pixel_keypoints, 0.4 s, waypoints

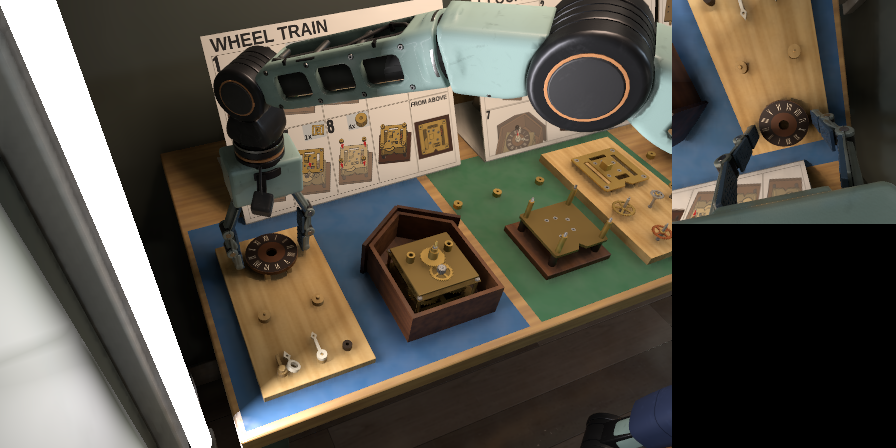R -99 35 817, -1 70 72, -93 26 -27, 91. Camera 1511, 2 -70 -72

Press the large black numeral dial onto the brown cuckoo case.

R428448503468520503399550503
